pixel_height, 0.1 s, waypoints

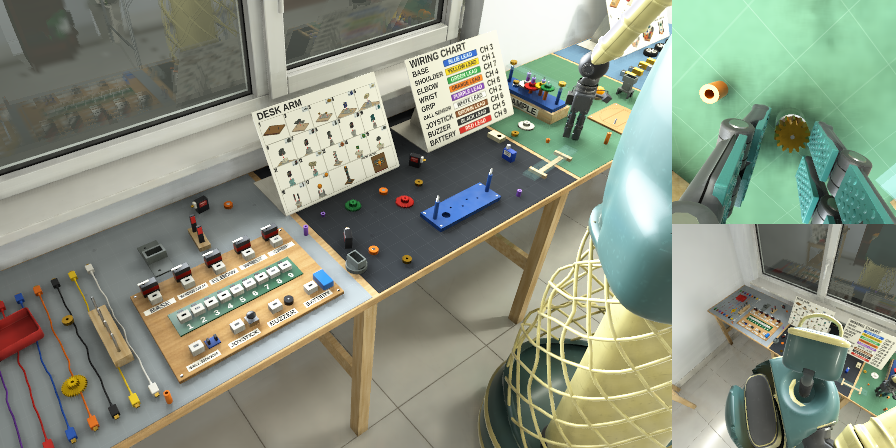R 798 986 1591, 0 100 -1, -40 -1 -92, 34. Base. Camera 1017, 0 66 75, 100 0 0

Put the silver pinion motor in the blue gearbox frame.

R572129030500500500483
